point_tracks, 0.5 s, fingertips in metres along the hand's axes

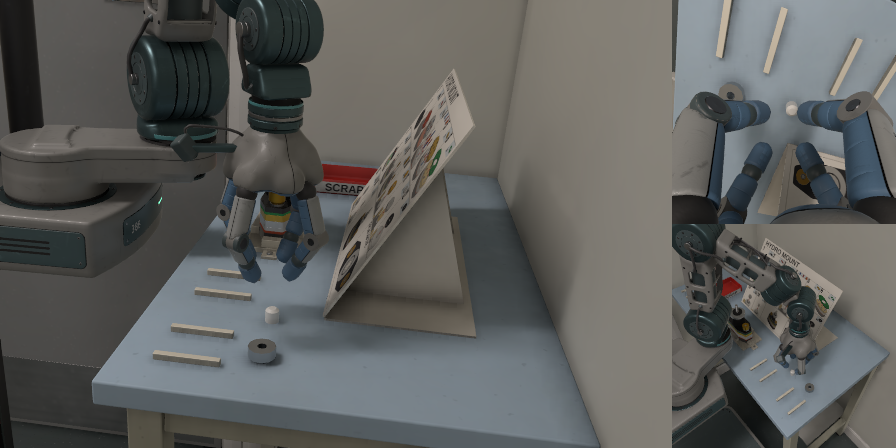R -78 40 798, -8 92 38, 53 -29 80, 42, tips 0 -31 158, 31 0 157, 0 30 157, -31 0 158. Base. Camera 430, 7 -93 -37
0: (272.6, 159.6, 0.752)
1: (251.7, 266.4, 0.773)
2: (284.0, 248.9, 0.823)
3 thumb: (0.000, -0.031, 0.158)
4 index: (0.031, 0.000, 0.157)
5 middle: (0.000, 0.030, 0.157)
6 ring: (-0.031, 0.000, 0.158)
base: (0.000, 0.000, 0.000)

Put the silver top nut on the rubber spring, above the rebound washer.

0: (267.0, 205.5, 0.698)
1: (247.0, 320.0, 0.717)
2: (277.6, 296.8, 0.769)
4 index: (0.030, 0.000, 0.157)
5 middle: (0.000, 0.031, 0.157)
